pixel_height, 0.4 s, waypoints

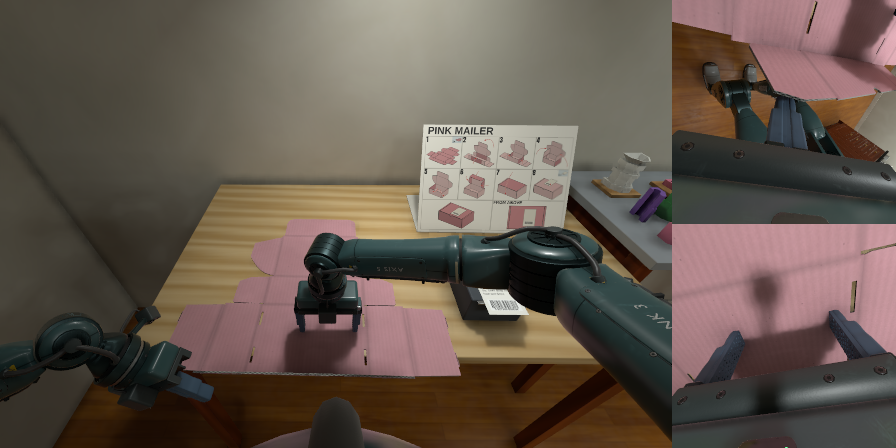R -15 559 335, 0 100 0, 100 0 0, 99. L -218 522 191, 58 81 0, 81 -58 -1, 0. Base. Head 0 40. Camera 574, 0 64 77, 100 0 0

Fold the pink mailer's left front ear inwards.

R328329000500499500501 L226347045499501500500 B500500500 E504500
